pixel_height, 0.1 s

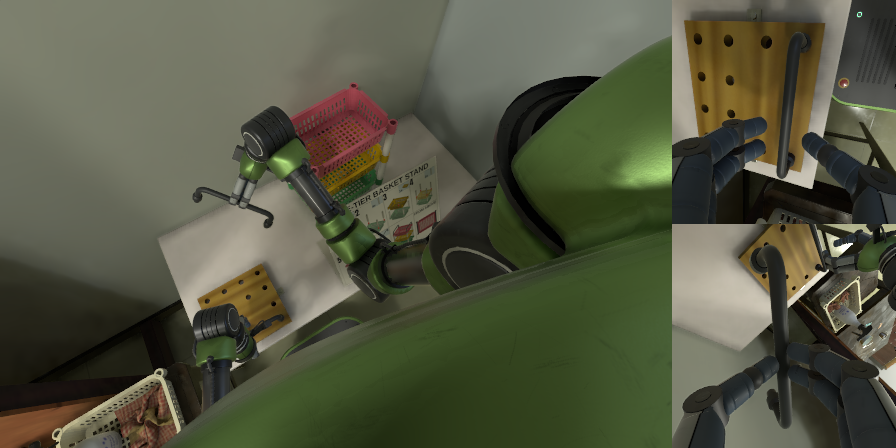R -234 636 356, -48 79 -39, 6 -41 -91, 7, tips 0 -13 145, 12 11 146, -12 10 146. L -250 906 66, -14 96 23, 50 27 -82, 32, tips 0 25 145, 12 -24 146, -12 -24 147. Base. Camera 1029, 0 91 41, 100 0 0

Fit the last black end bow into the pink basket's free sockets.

R241187410501503501493t500504499i500498499m500495498 L248333103500500500494t500496500i500503500m500505499 B500500500
